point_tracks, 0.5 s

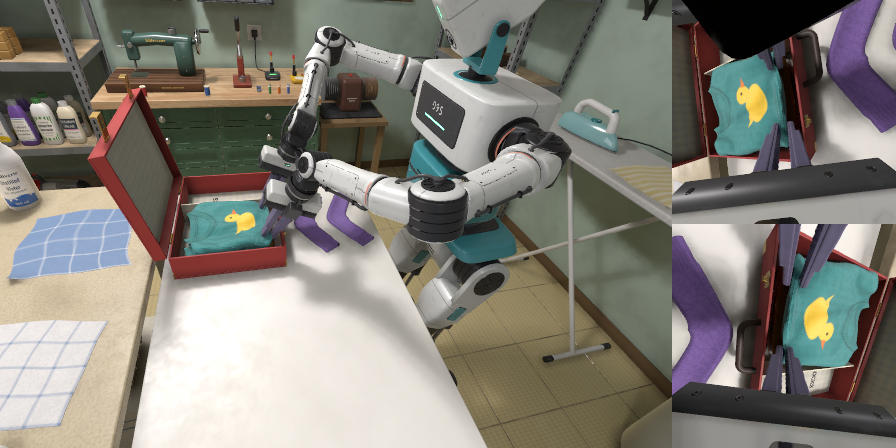R -203 -56 1009, -46 74 48, -86 -23 -46, 6. L -172 21 914, -51 56 66, 86 23 46, 15. Base. Camera 681, 7 -77 -63
0: (280.4, 169.1, 0.951)
1: (268.5, 204.5, 1.015)
2: (259.9, 202.2, 1.003)
10: (288.1, 203.7, 0.835)
11: (275.0, 232.5, 0.922)
12: (262.4, 229.6, 0.906)
base: (0.000, 0.000, 0.000)

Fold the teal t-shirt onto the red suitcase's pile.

0: (280.7, 168.4, 0.950)
1: (272.1, 204.8, 1.019)
2: (256.9, 200.7, 0.997)
10: (288.1, 203.2, 0.833)
11: (276.4, 232.4, 0.922)
12: (261.2, 228.9, 0.903)
